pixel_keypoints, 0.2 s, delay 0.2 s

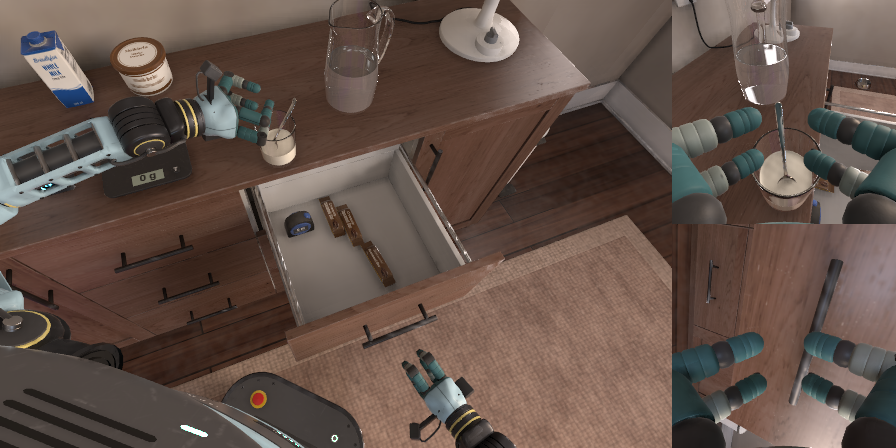R 151 272 764, -49 -53 69, -31 -63 -71, 26, tips 19 -21 109, 19 21 109, -19 21 109, -19 -21 109. L -121 -216 673, 76 -34 55, 59 72 -37, 30, tips 19 23 109, 19 -23 109, -19 -23 109, -19 23 109. Camera 1459, 3 -47 -88

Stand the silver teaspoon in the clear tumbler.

R614772500t500500500i500500500m500501500r500500500 L331323404412319413396292415t500500500i500500500m500500500r500500500
